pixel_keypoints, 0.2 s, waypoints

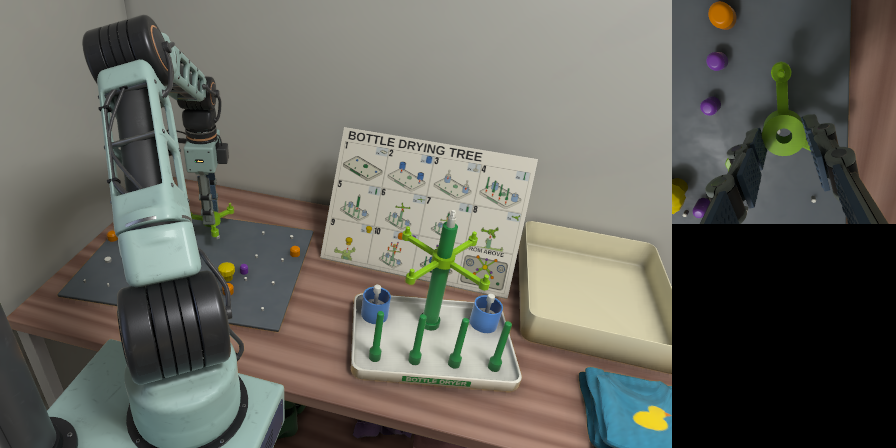R -290 -32 1195, -4 82 57, -3 -57 82, 38. Base. Camera 747, 5 -82 -57

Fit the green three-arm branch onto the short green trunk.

R386402471389481476391464470 B500500500
